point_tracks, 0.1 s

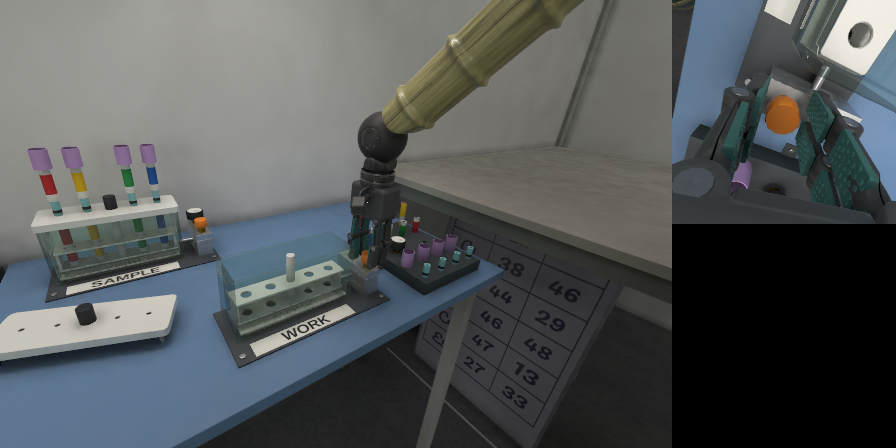R 66 59 622, -7 91 40, -69 -34 65, 36. Camera 1244, 6 -91 -40
0: (373.9, 196.5, 0.573)
1: (377.4, 257.3, 0.604)
2: (357.0, 246.5, 0.640)

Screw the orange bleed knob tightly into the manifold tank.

0: (373.9, 196.5, 0.574)
1: (380.2, 254.9, 0.614)
2: (354.1, 248.7, 0.630)
